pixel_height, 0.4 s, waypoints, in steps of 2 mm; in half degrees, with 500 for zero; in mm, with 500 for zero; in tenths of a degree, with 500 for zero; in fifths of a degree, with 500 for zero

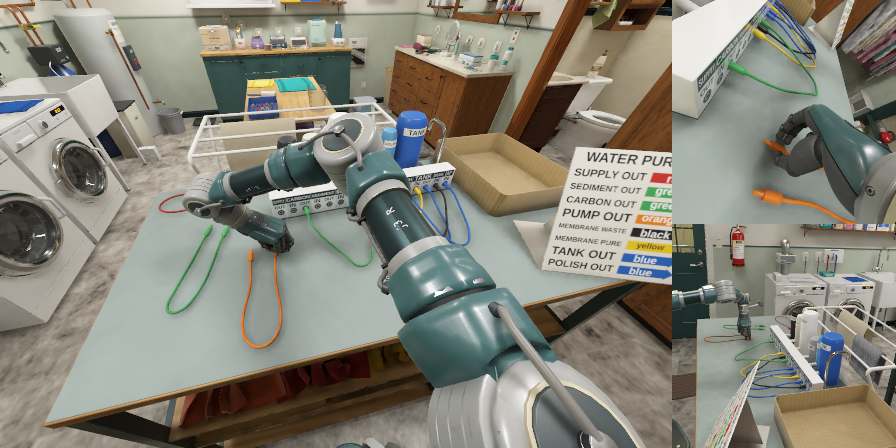R -162 496 440, -1 100 6, 100 0 7, 17, tips 15 32 123, 24 64 125, 6 64 124, -10 40 65, -21 39 59. Base. Head -36 43. Camera 1380, 0 68 73, 100 0 0

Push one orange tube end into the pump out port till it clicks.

R275249435500500500496t500503500i500498500m500497500r500500500l500500500 B500500500 E500500
